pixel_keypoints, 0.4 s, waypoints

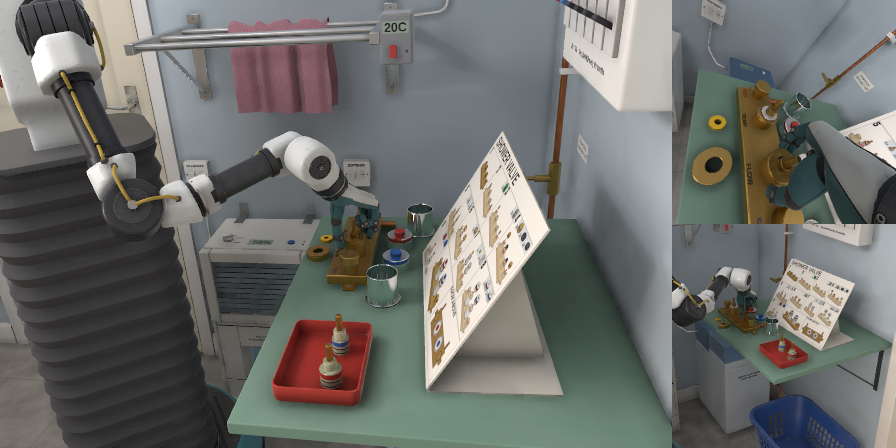R 37 27 1182, 7 91 41, 75 -32 58, 54, tips 15 12 125, 24 81 125, 6 81 125, -10 40 66, -22 40 59. Base. Camera 592, -7 -90 -43

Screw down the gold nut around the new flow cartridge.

R514435499518530487518504512t500501500i500499500m500500500r500500500l501499501 B500500500
